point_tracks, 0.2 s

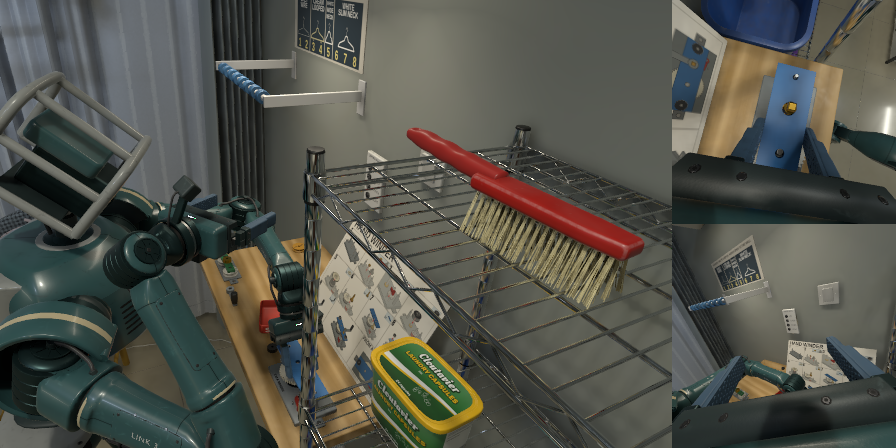R -159 -22 769, 47 -33 82, 88 26 -40, 110. L -76 322 1045, 13 99 9, -90 16 -41, 51. Base. Camera 850, 5 -88 -47
0: (184.7, 235.0, 0.670)
1: (207.7, 199.7, 0.794)
2: (270.7, 219.8, 0.743)
10: (293.4, 315.0, 1.034)
11: (286.0, 371.5, 1.031)
12: (315.4, 362.5, 1.060)
base: (0.000, 0.000, 0.000)

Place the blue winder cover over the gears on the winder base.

0: (184.9, 235.0, 0.671)
1: (207.8, 199.8, 0.795)
2: (270.8, 219.8, 0.743)
10: (292.9, 317.4, 1.037)
11: (287.7, 373.1, 1.036)
12: (312.8, 365.2, 1.062)
